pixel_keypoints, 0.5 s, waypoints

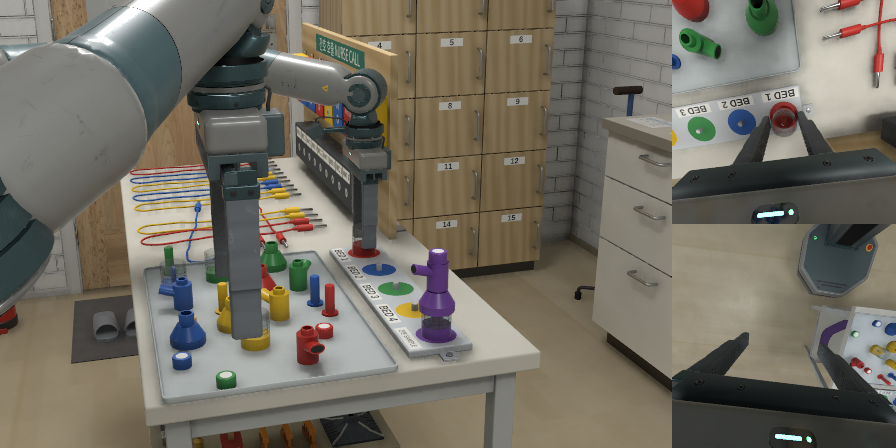R -88 59 750, 1 95 31, -22 -30 93, 128. L 51 21 1520, 2 95 31, -23 -30 93, 51. Base. Camera 540, -1 -95 -31

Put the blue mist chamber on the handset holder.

R393400499 L527410498522498498533517498
